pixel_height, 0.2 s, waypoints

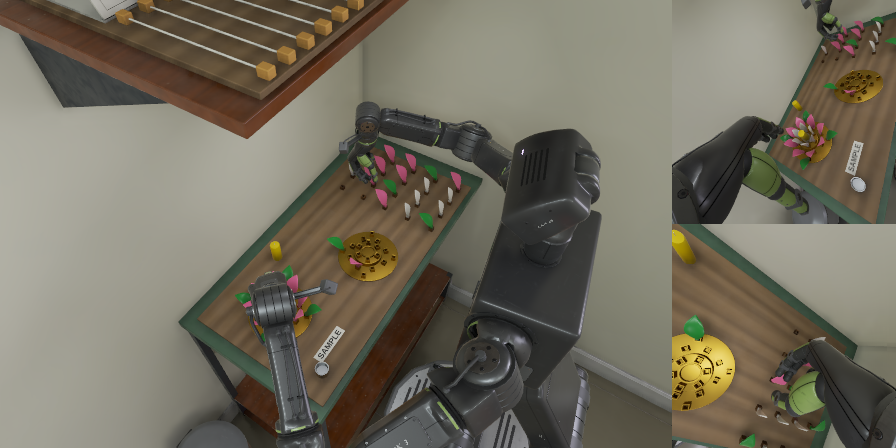R 60 1010 988, 43 85 -30, -62 52 59, 19, tips 15 30 125, 24 64 125, 7 64 125, -10 40 66, -22 39 59. L -151 881 486, 0 100 0, 31 0 -95, 96, tips 15 12 123, 21 -106 124, 4 -106 125, -13 -107 122, -28 -104 102. Base. Camera 1192, -3 78 63, 100 4 0

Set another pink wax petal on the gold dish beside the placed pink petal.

R376168182499498501499t500500500i500500500m500499500r500500500l500500500 L282306311500500500500t500500500 B500500500
